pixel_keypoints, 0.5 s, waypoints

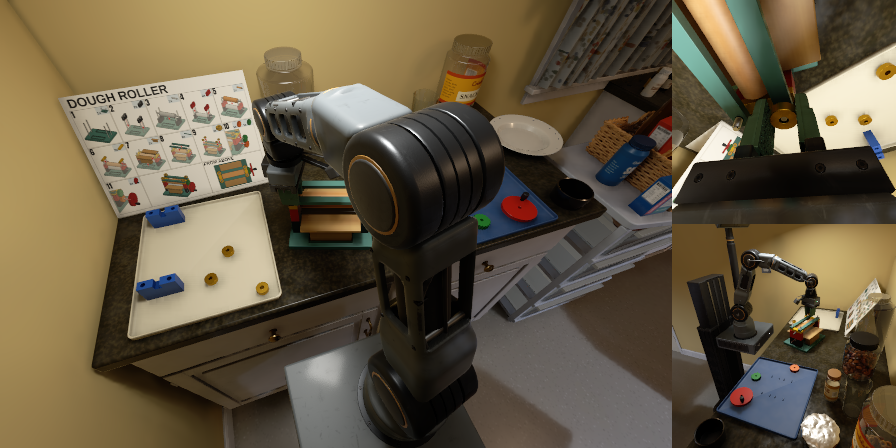R -98 -66 643, 0 63 78, -12 77 -62, 25. Base. Camera 602, 0 -63 -78

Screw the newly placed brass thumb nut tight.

R448387499455449487454458511 B500500500
